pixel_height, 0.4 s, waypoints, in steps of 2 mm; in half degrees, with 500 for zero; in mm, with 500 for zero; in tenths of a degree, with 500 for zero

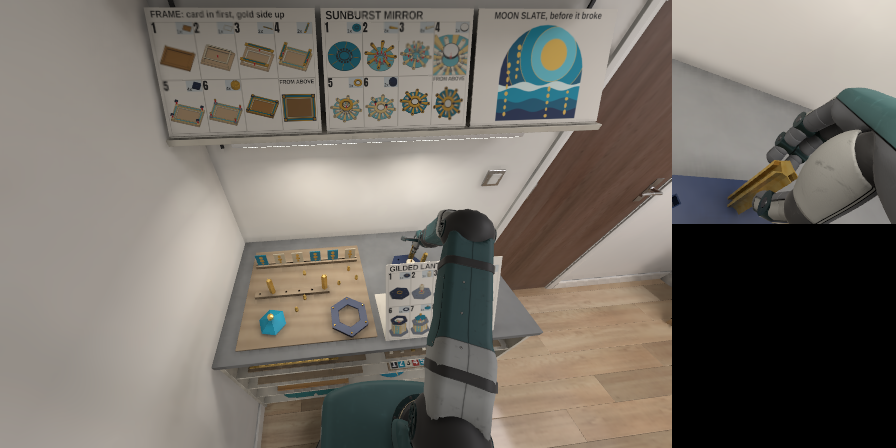R 363 783 687, -6 100 7, 41 -4 91, 25, tips 15 27 124, 23 67 125, 7 67 125. Base. Camera 1706, 0 68 74, 100 0 0

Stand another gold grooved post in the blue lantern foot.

R413243477496493496510t500494500i500505500m500506500 B500500500
